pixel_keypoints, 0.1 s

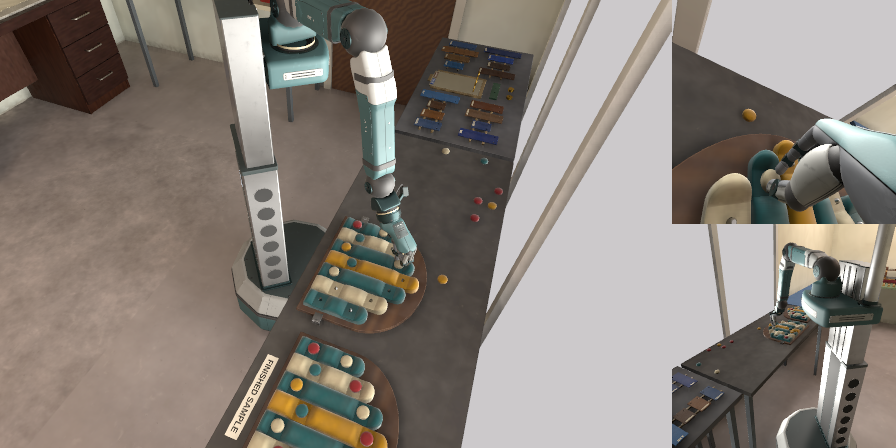R 179 100 1186, -3 67 75, 52 65 -56, 2, tips 16 35 123, 16 59 124, 7 45 67. Base. Camera 997, 2 -67 -74

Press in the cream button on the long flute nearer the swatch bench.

R573499492561535497571550488t500487501i499514502m499499506
